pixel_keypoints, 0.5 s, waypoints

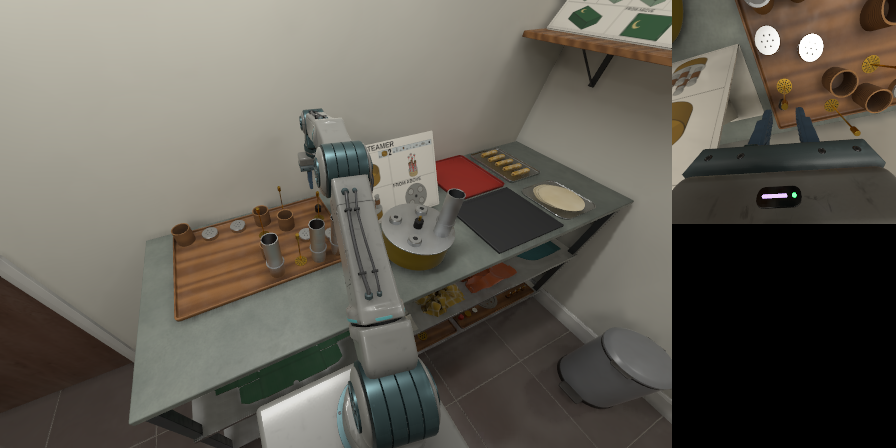R -66 -142 933, 0 71 71, -96 18 -19, 33. Base. Head -23 44. Camera 1545, 0 -71 -70

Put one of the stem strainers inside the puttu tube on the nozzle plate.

R479408527 B500500500
